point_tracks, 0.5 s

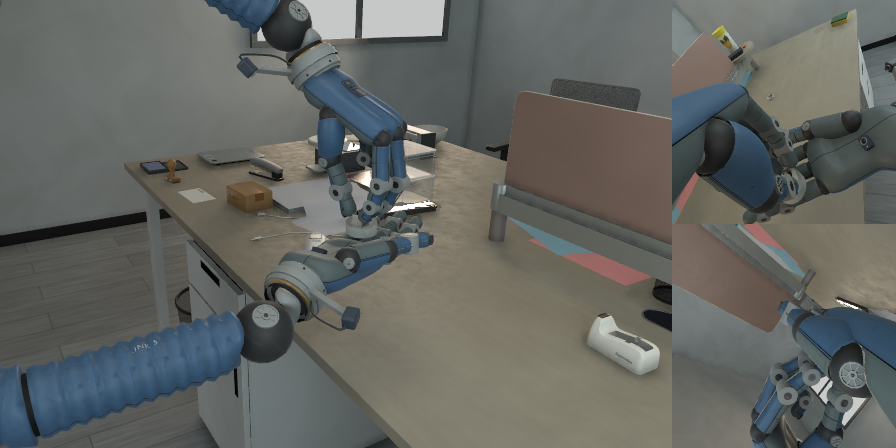R 69 -77 941, 30 -94 13, 42 26 87, 45, tips 92 165 119, 46 229 155, 8 245 163, -31 232 155. L 38 -31 987, 1 92 38, -89 -16 41, 11, tips 27 -56 197, 41 -93 199, 11 -93 199, -18 -68 93. Camera 625, 2 -93 -37
0: (356.6, 246.4, 0.925)
1: (371.4, 166.9, 0.913)
2: (386.4, 180.6, 0.969)
3: (0.092, 0.165, 0.119)
4: (0.046, 0.229, 0.155)
5: (0.008, 0.245, 0.163)
6: (-0.031, 0.232, 0.155)
10: (358.8, 132.6, 0.942)
11: (349.8, 202.7, 0.994)
12: (366.7, 205.5, 0.981)
13: (0.027, -0.056, 0.197)
14: (0.041, -0.093, 0.199)
15: (0.011, -0.093, 0.199)
16: (-0.018, -0.068, 0.093)

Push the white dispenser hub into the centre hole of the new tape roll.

0: (356.5, 245.5, 0.924)
1: (371.4, 165.9, 0.912)
2: (386.4, 179.7, 0.968)
6: (-0.031, 0.230, 0.155)
10: (358.2, 133.7, 0.940)
11: (352.0, 204.1, 0.991)
12: (363.0, 206.0, 0.982)
13: (0.027, -0.059, 0.197)
14: (0.041, -0.091, 0.199)
15: (0.011, -0.090, 0.198)
